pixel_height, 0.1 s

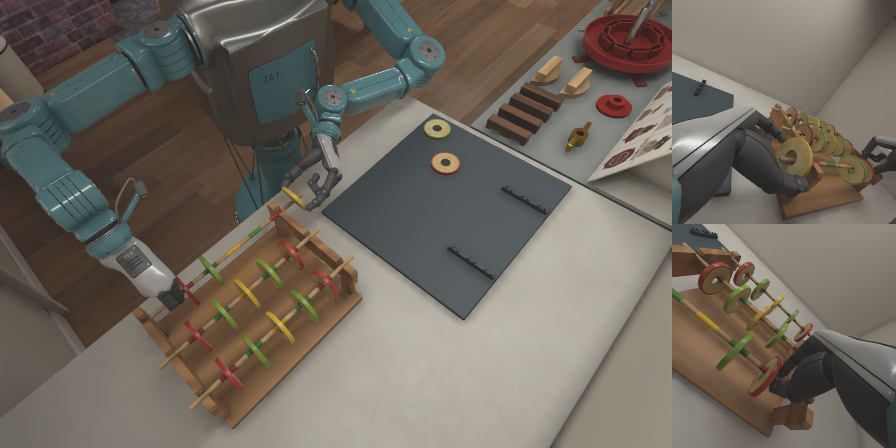R -321 638 292, 0 100 0, 71 0 -71, 0, tips 16 36 125, 17 54 126, 6 45 67. L -116 635 499, -68 27 -68, -71 0 70, 40, tips 15 -8 125, 15 -83 125, 7 -44 67. Base. Camera 742, -6 83 56, 100 7 0

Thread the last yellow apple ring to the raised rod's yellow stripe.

R171292117500500500501t500507498i501494498m500500500 L296191121500500500485t500495500i501505500m500499499 B500500500
